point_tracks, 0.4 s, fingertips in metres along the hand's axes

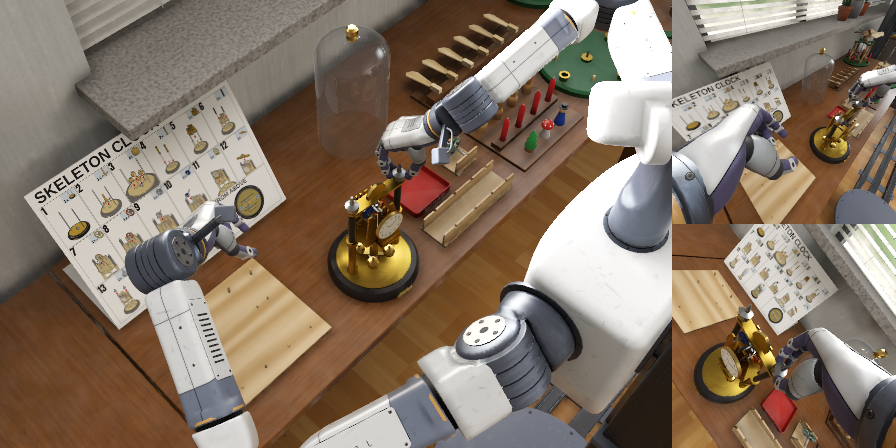R 119 -98 1381, 1 58 81, -94 -28 22, 18, tips 14 30 124, 24 64 126, 5 63 125, -10 42 56, -22 41 51. L -143 24 1170, 56 32 76, 34 76 -56, 21, tips 16 -22 124, 15 -72 126, 6 -43 74, -10 -40 66, -22 -39 59. Base. Camera 1322, -2 -59 -81
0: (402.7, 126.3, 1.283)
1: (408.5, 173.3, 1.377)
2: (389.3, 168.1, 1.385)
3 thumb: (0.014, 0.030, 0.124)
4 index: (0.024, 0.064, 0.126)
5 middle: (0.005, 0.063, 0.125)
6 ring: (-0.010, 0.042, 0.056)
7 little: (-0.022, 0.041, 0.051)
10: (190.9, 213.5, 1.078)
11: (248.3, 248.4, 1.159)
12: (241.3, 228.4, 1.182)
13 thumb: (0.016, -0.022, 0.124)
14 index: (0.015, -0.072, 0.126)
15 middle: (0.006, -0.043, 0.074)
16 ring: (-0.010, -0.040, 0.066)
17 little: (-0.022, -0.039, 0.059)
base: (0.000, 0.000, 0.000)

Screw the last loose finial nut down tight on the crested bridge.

0: (401.8, 126.8, 1.284)
1: (400.1, 175.3, 1.375)
2: (396.0, 166.3, 1.388)
3 thumb: (0.017, 0.048, 0.118)
4 index: (0.022, 0.054, 0.123)
5 middle: (0.006, 0.055, 0.122)
6 ring: (-0.010, 0.043, 0.056)
7 little: (-0.021, 0.041, 0.052)
10: (190.9, 213.4, 1.079)
11: (248.3, 248.2, 1.159)
12: (241.3, 228.3, 1.182)
15 middle: (0.006, -0.044, 0.074)
17 little: (-0.021, -0.039, 0.059)
